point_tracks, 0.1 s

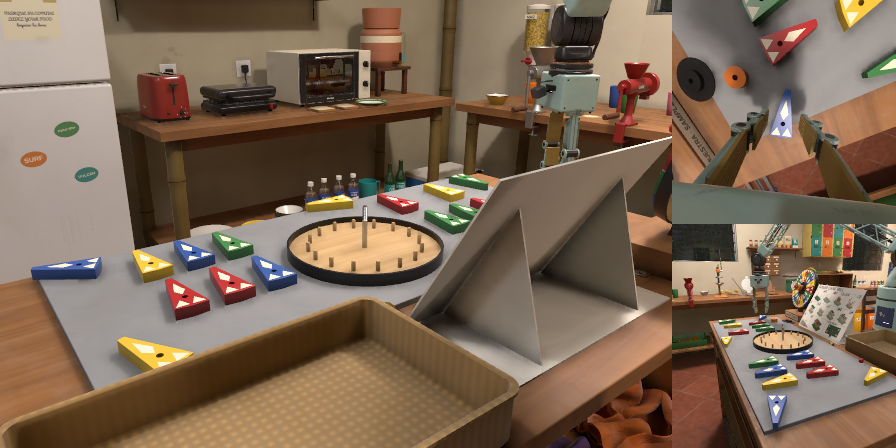R 518 -107 1299, 1 94 34, -7 -34 94, 62. Base. Camera 431, -1 -94 -34
0: (562.1, 126.6, 1.258)
1: (563.2, 182.3, 1.261)
2: (547.8, 173.3, 1.337)
base: (0.000, 0.000, 0.000)

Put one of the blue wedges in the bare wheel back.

0: (562.0, 127.5, 1.259)
1: (563.0, 183.2, 1.261)
2: (547.8, 174.0, 1.338)
